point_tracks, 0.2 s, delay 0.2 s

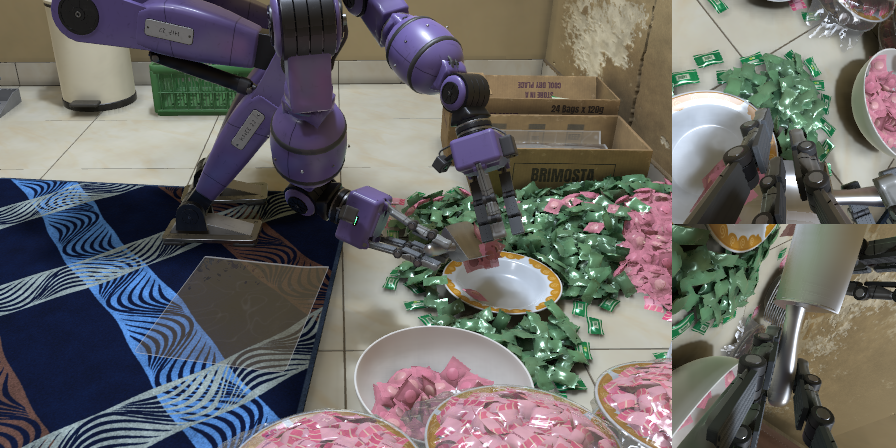R 166 43 1142, 87 41 -29, 32 -90 -31, 19. L 283 6 1192, 22 97 -14, -43 -3 -90, 13. Camera 745, 0 -88 -47
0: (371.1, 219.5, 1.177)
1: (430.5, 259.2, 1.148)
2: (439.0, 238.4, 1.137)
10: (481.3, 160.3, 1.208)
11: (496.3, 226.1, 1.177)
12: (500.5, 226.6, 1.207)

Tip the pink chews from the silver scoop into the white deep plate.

0: (371.0, 219.5, 1.177)
1: (432.5, 254.1, 1.145)
2: (436.9, 243.4, 1.139)
10: (471.3, 170.0, 1.216)
11: (486.1, 235.6, 1.185)
12: (490.4, 235.8, 1.214)
